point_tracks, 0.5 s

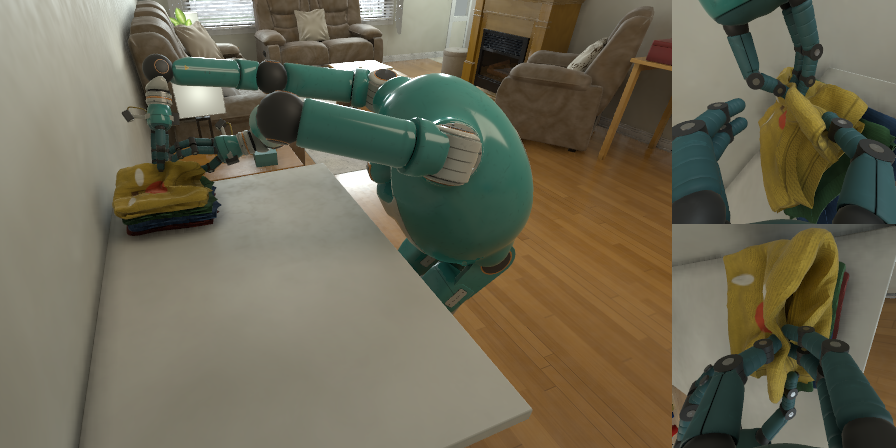R -441 -148 1000, -1 100 8, -43 -8 90, 0, tips 0 -9 146, 12 5 147, -12 5 148. L -379 -151 989, -94 33 -8, 2 30 95, 84, tips 0 51 146, 12 -50 147, -12 -50 146. Base. Camera 555, 0 -83 -56
0: (158.5, 115.6, 0.990)
1: (159.8, 163.9, 0.991)
2: (159.6, 164.4, 1.009)
3: (0.000, -0.009, 0.146)
4: (0.012, 0.005, 0.147)
5: (-0.012, 0.005, 0.148)
10: (229.1, 147.3, 0.999)
11: (190.4, 171.1, 1.039)
12: (174.2, 152.5, 0.939)
13: (0.000, 0.051, 0.146)
14: (0.012, -0.050, 0.147)
15: (-0.012, -0.050, 0.146)
base: (0.000, 0.000, 0.000)

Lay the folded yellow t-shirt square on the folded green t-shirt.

0: (158.7, 114.8, 0.991)
1: (160.3, 162.8, 0.983)
2: (159.8, 163.7, 1.021)
3: (0.000, -0.021, 0.145)
4: (0.012, 0.021, 0.146)
5: (-0.012, 0.020, 0.146)
10: (229.2, 147.3, 0.999)
11: (190.5, 171.1, 1.039)
12: (174.3, 152.4, 0.939)
13: (0.000, 0.052, 0.146)
